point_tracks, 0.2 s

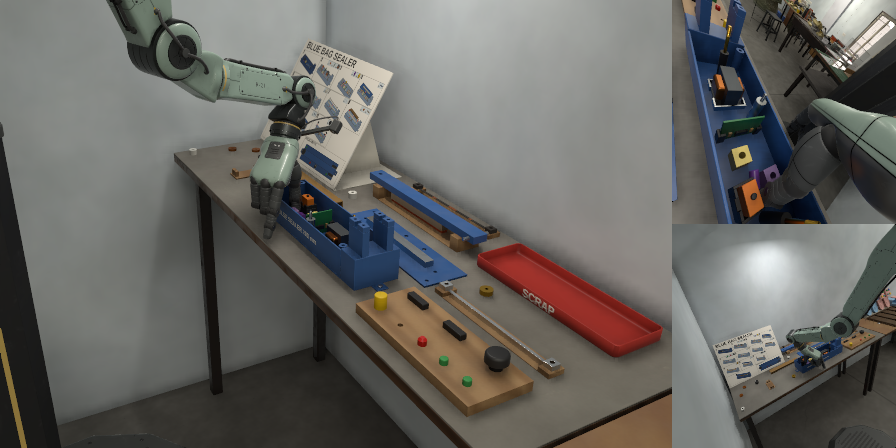R -112 -12 1504, 0 90 44, -36 41 -84, 76, tips 23 -8 148, 19 123 149, 8 52 89, -14 48 80. Base. Camera 671, 2 -90 -43
0: (278.9, 163.0, 1.451)
1: (290.3, 208.0, 1.545)
2: (270.6, 226.9, 1.464)
3: (0.023, -0.008, 0.148)
4: (0.019, 0.123, 0.149)
5: (0.008, 0.052, 0.089)
6: (-0.014, 0.048, 0.080)
base: (0.000, 0.000, 0.000)

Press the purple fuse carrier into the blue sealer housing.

0: (278.5, 163.7, 1.450)
1: (290.4, 207.6, 1.545)
2: (270.1, 227.5, 1.466)
3: (0.023, -0.008, 0.147)
4: (0.019, 0.125, 0.148)
6: (-0.014, 0.049, 0.079)
